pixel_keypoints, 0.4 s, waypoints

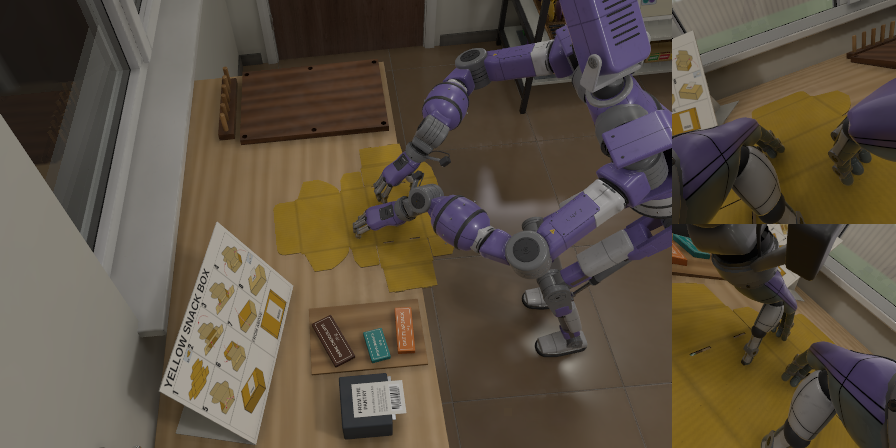R 176 -79 1798, 7 60 79, -92 35 -19, 72, tips 15 3 124, 21 90 126, 4 90 125, -12 91 122. L 113 3 1759, -3 37 93, 99 -9 7, 93, tips 15 9 124, 21 -99 126, 4 -99 125, -12 -100 122. Base. Camera 1429, -7 -60 -80

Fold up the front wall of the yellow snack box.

R555404509569440507542453510t501500500i500500500m500500500r500500500 L544480502552505501522508500t487470501i500500500m500500500r500500500 B500500500
